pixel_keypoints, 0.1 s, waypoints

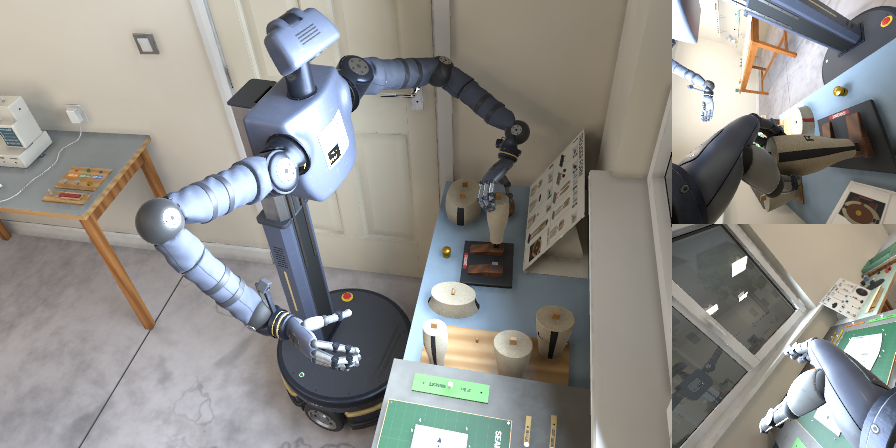R 29 229 1255, 99 -12 5, 11 57 -81, 96, tips 15 -12 123, 21 106 124, 4 106 125, -13 107 122, -28 104 102. L 494 -60 1818, 27 95 14, 95 -29 11, 56, tips 15 -13 124, 21 -84 125, 4 -82 125, -13 -77 122, -28 -79 109. Base. Camera 1477, -15 -72 -68

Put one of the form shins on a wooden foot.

R456671500t500500500i500500500r500500500 L651412501669464500651473501t502477496i499517498m499506499r500500500l500500500 B500500500
